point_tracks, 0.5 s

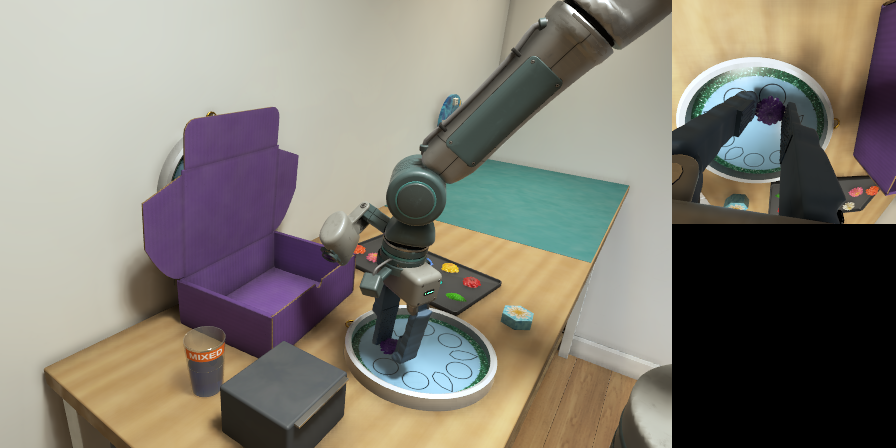R 76 173 712, -12 88 46, -55 -44 71, 34. Base. Camera 1292, 5 -93 -37
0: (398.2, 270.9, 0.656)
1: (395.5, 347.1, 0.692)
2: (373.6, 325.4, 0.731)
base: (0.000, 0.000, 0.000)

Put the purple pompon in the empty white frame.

0: (394.2, 274.0, 0.657)
1: (390.4, 349.4, 0.694)
2: (369.9, 328.6, 0.730)
